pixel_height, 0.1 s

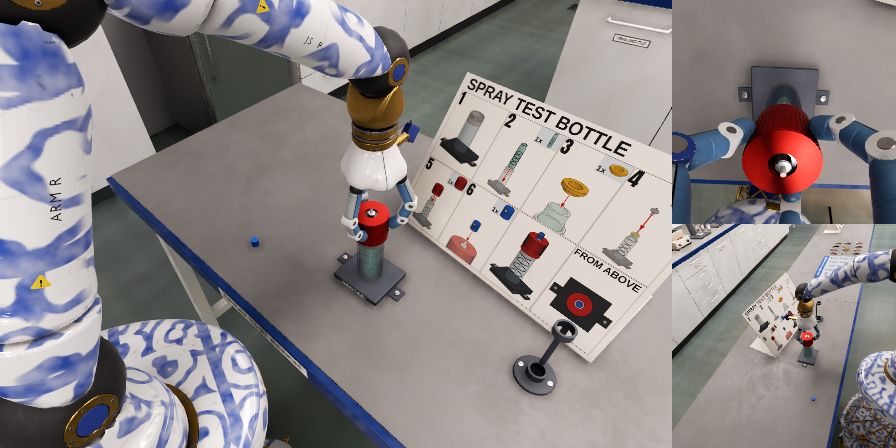R 37 447 454, 0 100 0, 32 0 -95, 50, tips 0 -34 146, 29 13 146, -25 22 146. Base. Camera 593, -3 71 71, 100 4 0

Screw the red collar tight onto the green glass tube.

R370218147500502500485t500509497i488501497m505485497 B500500500
